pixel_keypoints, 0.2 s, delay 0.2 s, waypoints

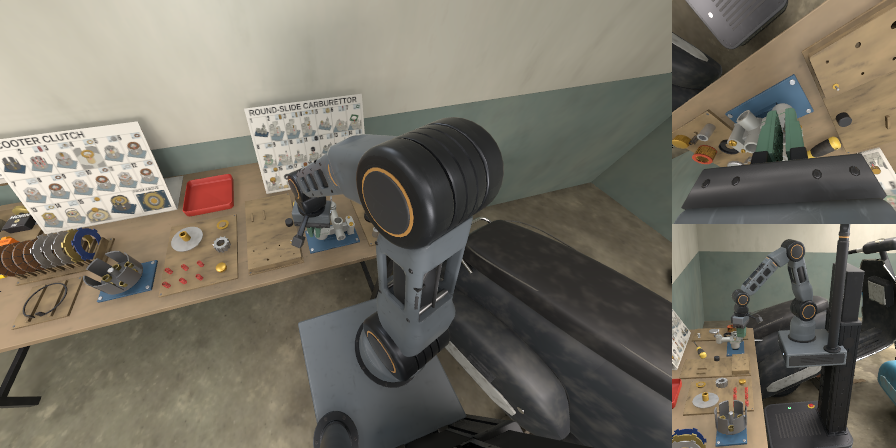R -61 17 668, 1 59 81, -100 -6 6, 8. Base. Head -17 54. Camera 650, 0 -59 -80

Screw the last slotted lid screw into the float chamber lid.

R473471507482510508476509508 B500500501
